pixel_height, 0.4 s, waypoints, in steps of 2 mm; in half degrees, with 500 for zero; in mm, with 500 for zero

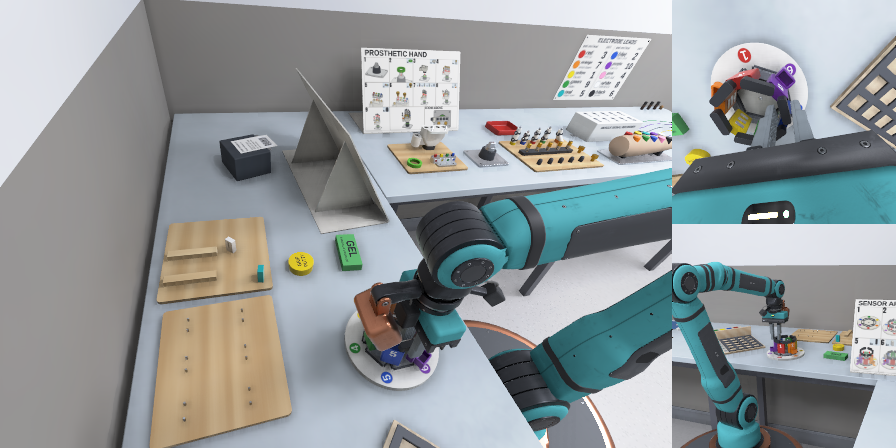R 175 493 292, 0 100 0, 27 0 -96, 21. Camera 1353, 7 65 76, 99 -10 0

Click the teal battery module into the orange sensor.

R388319442500503500500
